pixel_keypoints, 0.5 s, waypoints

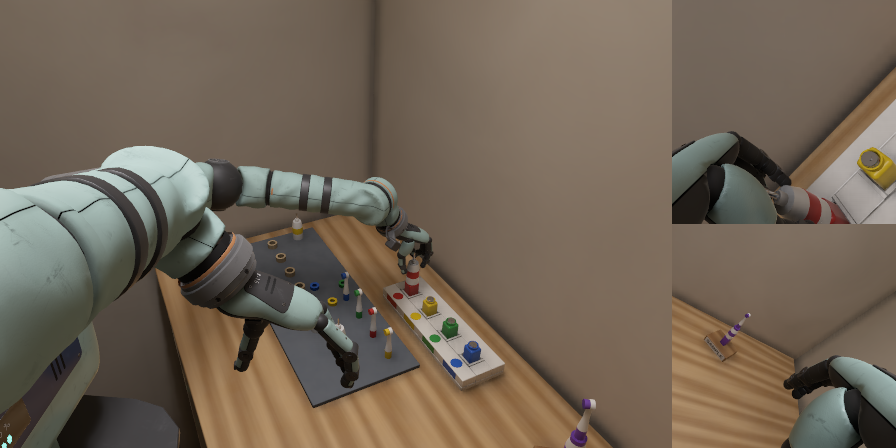R -39 132 501, 1 84 54, 99 4 -9, 81, tips 13 -10 103, 18 89 104, 3 90 105. L 163 89 1127, 1 84 54, -90 24 -37, 21, tips 13 -16 104, 13 -62 105, 6 -37 61. Base. Camera 1586, -2 -84 -54

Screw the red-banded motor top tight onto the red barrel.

R450555500405704500511715500 L580488501576570491577551512t500500500i500500500m500500501 B500500500
